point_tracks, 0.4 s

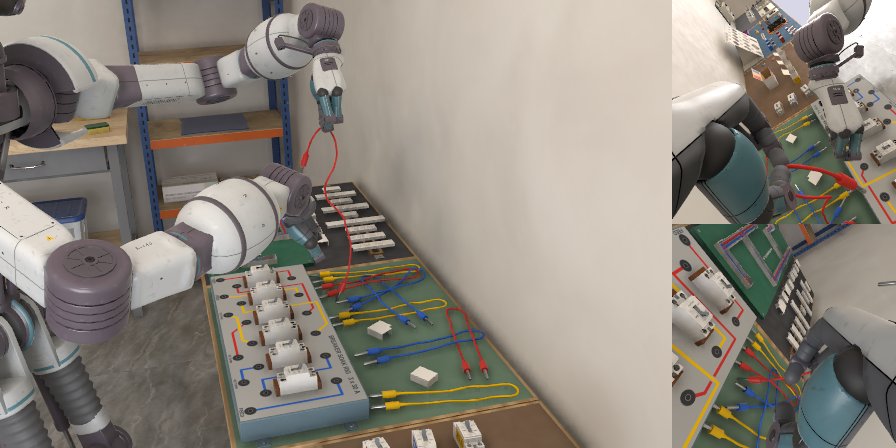R -38 61 1560, 46 75 47, -20 -43 88, 11, tips 24 35 133, 26 80 135, 8 54 92. L -18 -206 1606, 4 94 35, -24 -33 91, 0, tips 25 -49 133, 28 -65 135, 8 -56 79. Base. Camera 843, -4 -92 -38
0: (290.4, 209.2, 1.503)
1: (318.9, 254.9, 1.546)
2: (316.3, 248.1, 1.574)
3: (0.024, 0.035, 0.133)
4: (0.026, 0.080, 0.135)
5: (0.008, 0.054, 0.092)
10: (324.5, 76.0, 1.564)
11: (325.7, 129.5, 1.615)
12: (327.8, 131.4, 1.597)
13: (0.025, -0.049, 0.133)
14: (0.028, -0.065, 0.135)
15: (0.008, -0.056, 0.079)
base: (0.000, 0.000, 0.000)

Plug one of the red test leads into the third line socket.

0: (306.3, 215.2, 1.564)
1: (333.4, 258.9, 1.607)
2: (330.6, 252.3, 1.634)
3: (0.024, 0.035, 0.134)
4: (0.026, 0.081, 0.135)
5: (0.008, 0.054, 0.093)
10: (340.6, 82.7, 1.582)
11: (341.4, 135.4, 1.634)
12: (343.7, 137.3, 1.615)
13: (0.028, -0.072, 0.119)
14: (0.033, -0.044, 0.120)
15: (0.009, -0.056, 0.079)
